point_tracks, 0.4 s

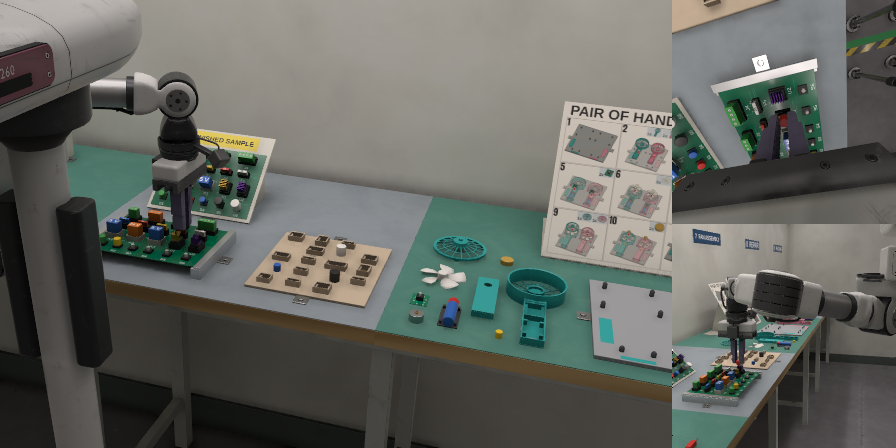R -269 -6 1311, -5 91 42, -28 39 -88, 12. Camera 1427, 5 -91 -41
0: (178.6, 154.3, 1.261)
1: (185.4, 215.9, 1.324)
2: (177.2, 222.8, 1.297)

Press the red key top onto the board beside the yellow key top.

0: (133.2, 160.5, 1.255)
1: (140.2, 223.5, 1.313)
2: (134.3, 227.9, 1.295)
